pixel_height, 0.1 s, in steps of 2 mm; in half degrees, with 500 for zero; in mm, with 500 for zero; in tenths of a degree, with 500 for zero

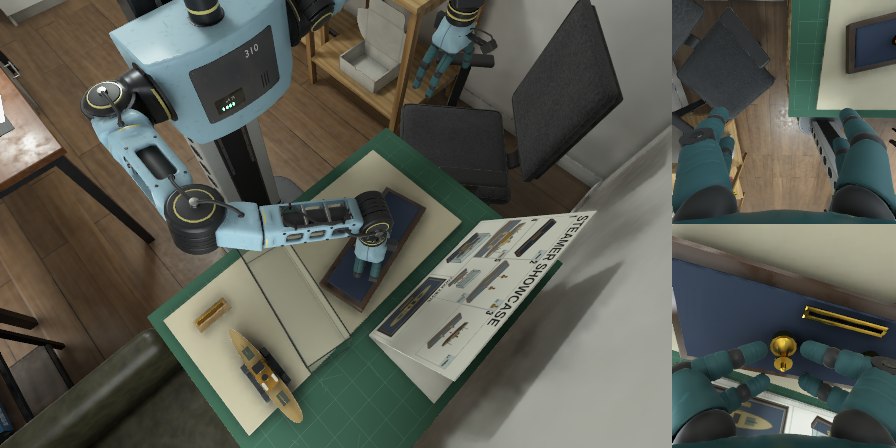R 87 828 311, 10 99 -3, 31 0 95, 28, tips 19 -22 109, 19 22 109, -19 22 109, -19 -22 109. L 241 604 679, 0 100 0, -72 0 -69, 112, tips 19 66 131, 19 -66 131, -19 -66 131, -19 66 131. Base. Camera 1687, 0 90 44, 100 0 0

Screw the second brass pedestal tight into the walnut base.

R372254430500424499501t500500500i500500500m500500500r500500500 L441072542500500500500 B500500500
